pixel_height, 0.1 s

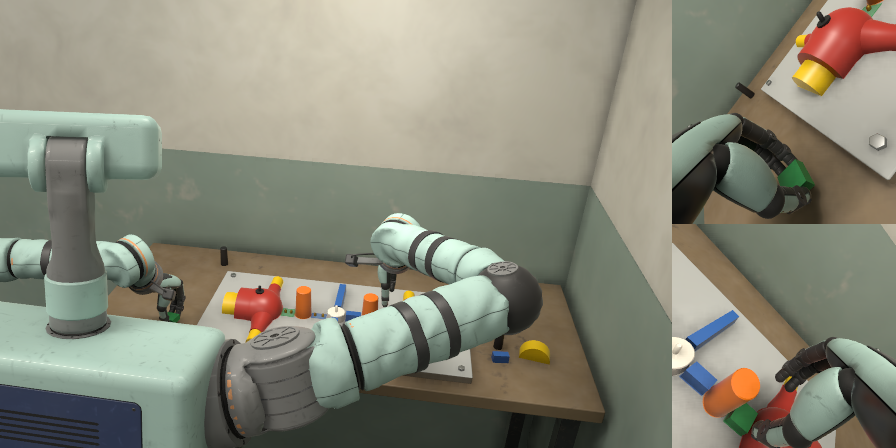R 126 672 1028, -1 100 1, 16 -1 99, 42, tips 12 12 105, 18 67 106, 3 67 105. L -297 725 1004, 0 100 0, -29 0 -96, 20, tips 13 -21 105, 18 -53 105, 3 -54 106. Base. Camera 760, 2 45 89, 100 -4 0

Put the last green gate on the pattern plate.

R386287101499500500501t500500500i500500500m500500500 L169299072500500500485t501484496i499510497m500505498 B500500500
